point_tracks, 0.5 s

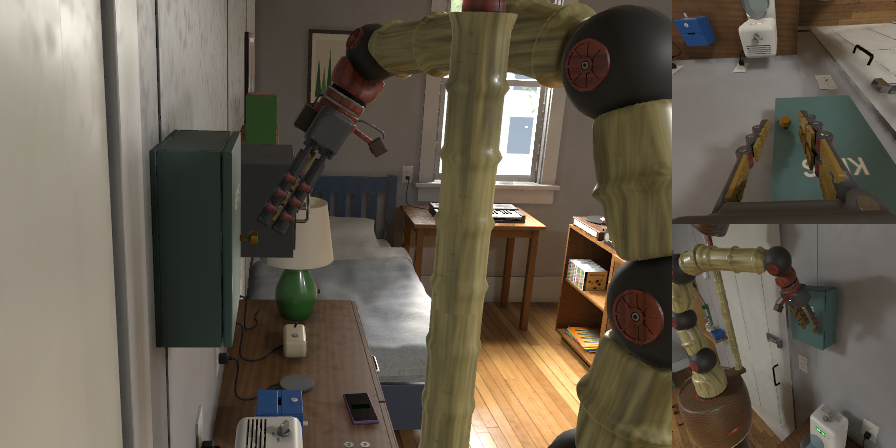R -91 -19 1017, -53 83 18, 8 26 -96, 48. Camera 1812, 4 -96 -26
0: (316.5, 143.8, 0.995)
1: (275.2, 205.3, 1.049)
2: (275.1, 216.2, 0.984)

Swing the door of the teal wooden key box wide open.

0: (298.2, 167.1, 1.002)
1: (258.0, 227.5, 1.052)
2: (256.9, 238.4, 0.994)
